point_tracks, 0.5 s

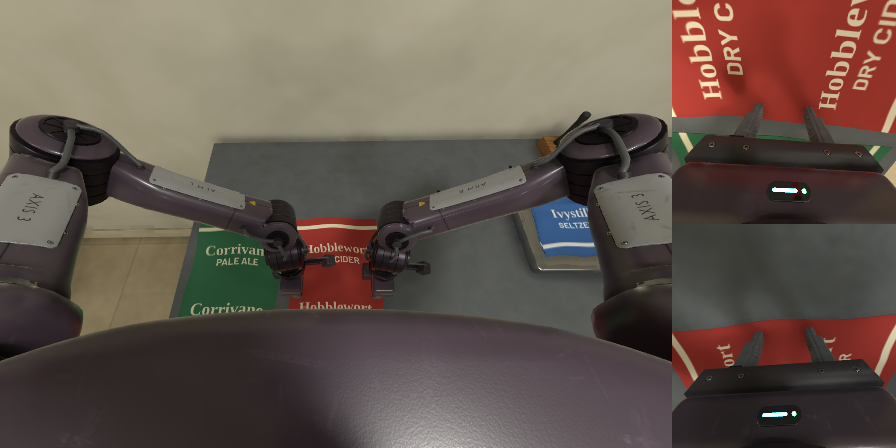R 107 157 721, 1 46 89, 0 89 -46, 60. L -102 156 722, 0 47 88, 0 88 -47, 59. Base. Head 0 62. Camera 729, 0 -47 -88
0: (381.7, 267.3, 0.615)
1: (374.2, 267.1, 0.740)
2: (376.1, 296.6, 0.703)
10: (290.5, 266.4, 0.616)
11: (295.9, 295.9, 0.704)
12: (297.9, 266.8, 0.741)
base: (0.000, 0.000, 0.000)
head: (0.001, 1.082)

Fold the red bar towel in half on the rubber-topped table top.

0: (381.5, 268.5, 0.619)
1: (373.9, 268.2, 0.744)
2: (375.8, 297.6, 0.707)
10: (291.0, 267.1, 0.623)
11: (296.3, 296.2, 0.710)
12: (298.3, 267.4, 0.747)
head: (0.004, 1.081)
